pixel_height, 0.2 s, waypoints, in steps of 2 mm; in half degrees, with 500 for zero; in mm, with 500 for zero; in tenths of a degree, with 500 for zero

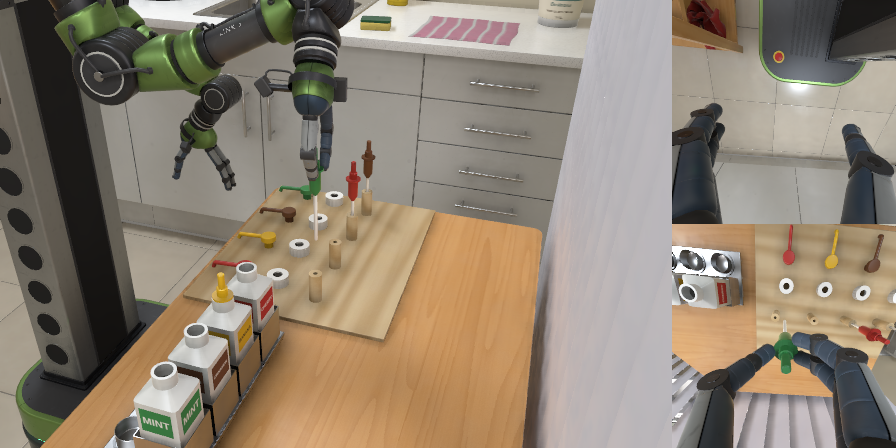R -28 398 852, 0 100 0, 14 0 99, 18, tips 0 -18 145, 12 17 146, -12 17 146. L -321 698 1410, 0 100 0, -95 0 32, 126, tips 0 75 145, 12 -74 147, -12 -74 147. Base. Camera 1394, 1 50 86, 100 -1 0

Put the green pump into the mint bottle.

R291166511500500500485t500508497i500494497m500494497 L202177348500500500500 B500500500
